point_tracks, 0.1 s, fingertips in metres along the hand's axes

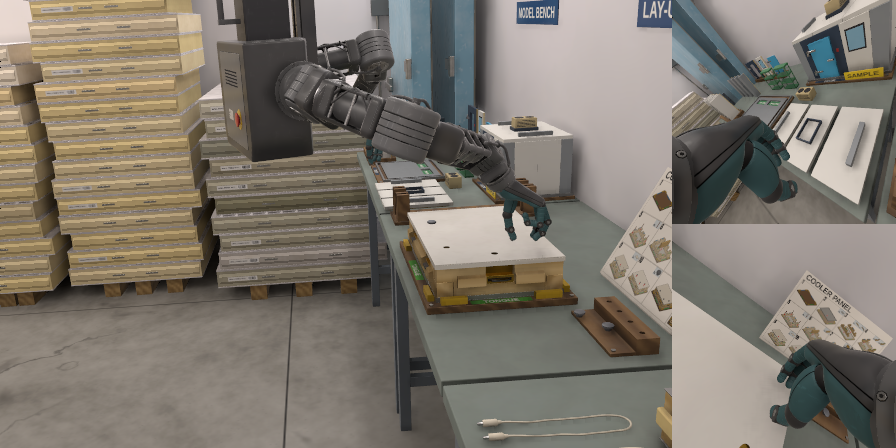R 431 24 1533, 5 95 30, 100 -6 3, 34, tips 15 23 124, 24 71 125, 6 71 125, -10 40 66. L 134 -227 2329, 6 95 30, -51 29 -81, 30, tips 15 -24 124, 21 -69 125, 4 -69 125, -13 -69 122. Base. Camera 657, -6 -95 -30
0: (524.8, 182.5, 1.497)
1: (511.5, 234.0, 1.532)
2: (534.5, 232.6, 1.534)
3 thumb: (0.015, 0.023, 0.124)
4 index: (0.024, 0.071, 0.125)
5 middle: (0.006, 0.071, 0.125)
6 ring: (-0.010, 0.040, 0.066)
10: (371.7, 123.7, 2.294)
11: (369.9, 159.5, 2.309)
12: (376.6, 156.5, 2.350)
13 thumb: (0.015, -0.024, 0.124)
14 index: (0.021, -0.069, 0.125)
15 middle: (0.004, -0.069, 0.125)
16 ring: (-0.013, -0.069, 0.122)
base: (0.000, 0.000, 0.000)

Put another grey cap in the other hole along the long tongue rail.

0: (544.3, 186.6, 1.454)
1: (530.2, 239.6, 1.489)
2: (554.0, 238.0, 1.490)
4 index: (0.023, 0.071, 0.125)
5 middle: (0.006, 0.072, 0.125)
6 ring: (-0.010, 0.040, 0.065)
10: (371.8, 123.6, 2.294)
11: (370.0, 159.4, 2.309)
12: (376.7, 156.4, 2.350)
14 index: (0.021, -0.070, 0.125)
16 ring: (-0.012, -0.070, 0.122)
